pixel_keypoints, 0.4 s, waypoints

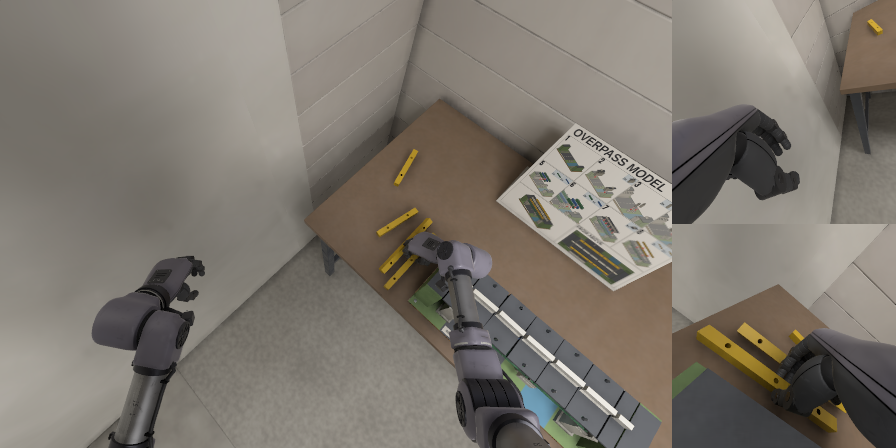R 238 103 943, 0 35 93, -74 -63 24, 13, tips 15 32 124, 22 60 125, 5 60 124, -12 41 58, -27 38 53. L -331 139 726, 0 37 93, 0 93 -37, 32, tips 15 -23 124, 23 -70 125, 5 -70 125, -11 -40 66, -27 -37 59. Base. Head 0 69. Camera 935, 0 -36 -93

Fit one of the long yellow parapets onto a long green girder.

R590525454581547461577539459t503521492i499491497m500492497r500501498l500501498 L335569500357605498362568502t500501500i500500500r500500500l500499500 B500501500 E499500
